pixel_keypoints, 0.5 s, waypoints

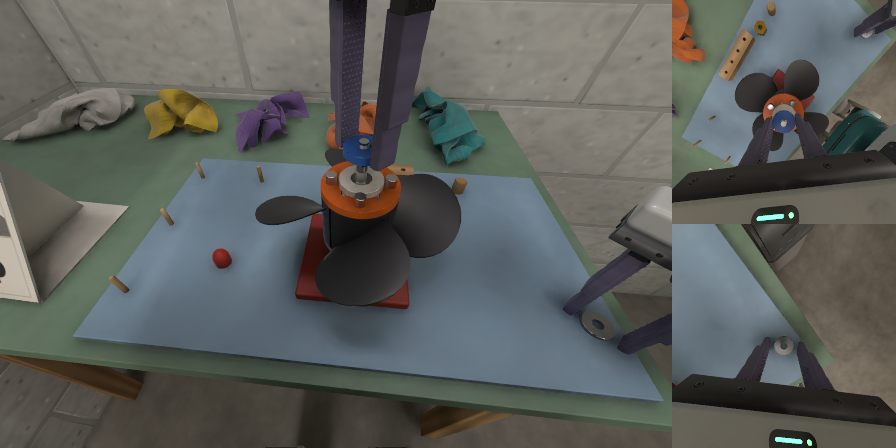R 327 120 335, 0 67 74, 63 58 -52, 50. L 28 -79 266, 0 67 74, 63 57 -52, 41. Base. Head 0 48. Camera 354, 0 -67 -74

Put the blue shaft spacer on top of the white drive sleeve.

R856564500 L535212615532421620518407539 B500500500 E500500
